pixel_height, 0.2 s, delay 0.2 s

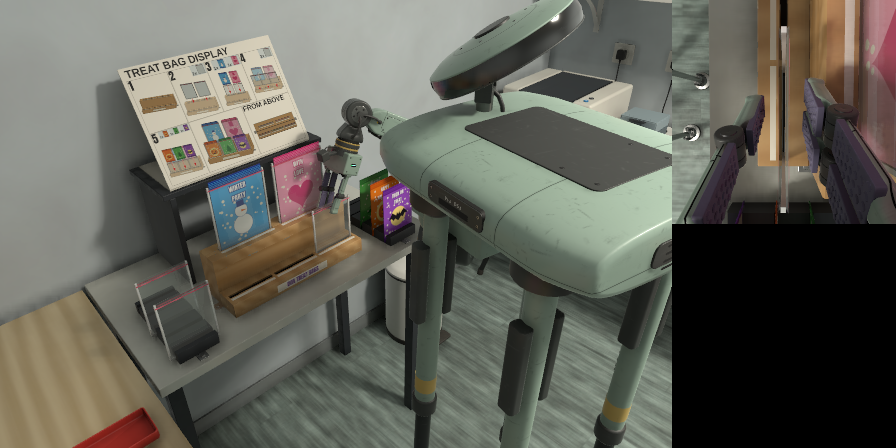R -57 697 1217, -33 90 -27, -64 0 77, 29. Base. Camera 862, -3 53 85, 100 6 0

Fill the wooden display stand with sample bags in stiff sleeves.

R305201205500500500501
